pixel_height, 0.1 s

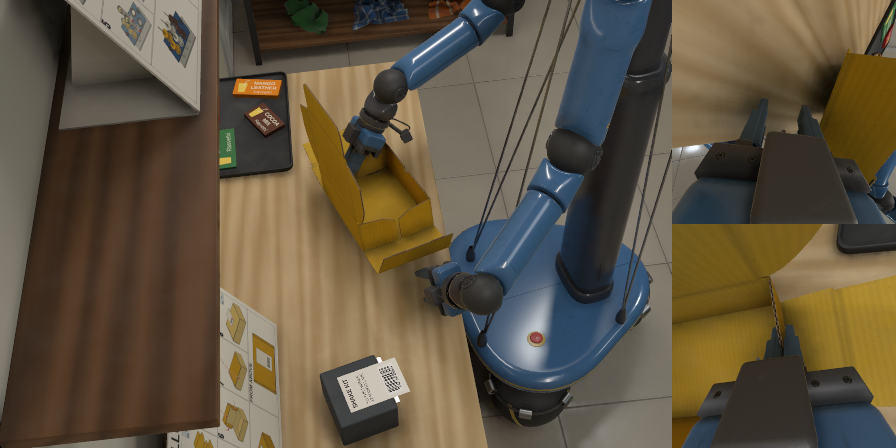R -102 1555 1382, -49 78 -39, -36 22 90, 6. L 61 1542 1060, -39 70 59, -26 -71 66, 44. Base. Camera 1580, -6 78 62, 100 8 0

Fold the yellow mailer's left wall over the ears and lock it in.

R345174019503500501495 L422277038500500500500 B500500500
